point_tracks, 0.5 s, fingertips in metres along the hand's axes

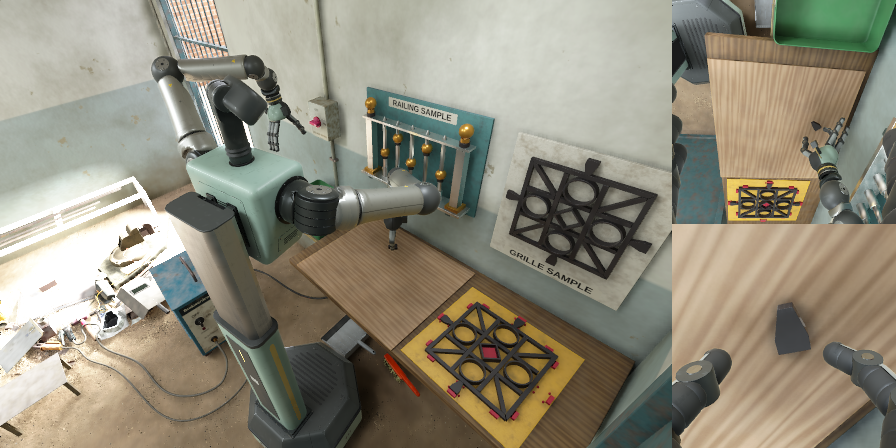R 248 68 1465, 11 77 62, 21 -63 75, 60, tips 0 -44 145, 23 103 129, 0 33 147, -23 102 129. L -190 -341 1358, 27 79 55, 73 -54 42, 126, tips 0 76 145, 23 -74 147, 0 -74 147, -23 -74 147. Base. Camera 1058, -10 -77 -63
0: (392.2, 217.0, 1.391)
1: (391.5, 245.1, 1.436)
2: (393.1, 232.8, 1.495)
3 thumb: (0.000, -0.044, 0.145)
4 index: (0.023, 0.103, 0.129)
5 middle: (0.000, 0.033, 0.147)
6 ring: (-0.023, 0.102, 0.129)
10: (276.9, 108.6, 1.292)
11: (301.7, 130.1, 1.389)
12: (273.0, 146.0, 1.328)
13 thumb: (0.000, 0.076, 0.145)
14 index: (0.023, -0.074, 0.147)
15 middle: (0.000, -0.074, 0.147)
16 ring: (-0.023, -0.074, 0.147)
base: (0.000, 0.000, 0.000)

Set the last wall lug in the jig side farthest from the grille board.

0: (392.5, 218.9, 1.397)
1: (391.5, 245.7, 1.447)
2: (393.1, 235.5, 1.496)
3 thumb: (0.000, -0.037, 0.145)
4 index: (0.023, 0.103, 0.128)
5 middle: (0.000, 0.030, 0.147)
6 ring: (-0.023, 0.103, 0.129)
10: (276.9, 108.6, 1.292)
11: (301.7, 130.1, 1.389)
12: (273.0, 145.9, 1.328)
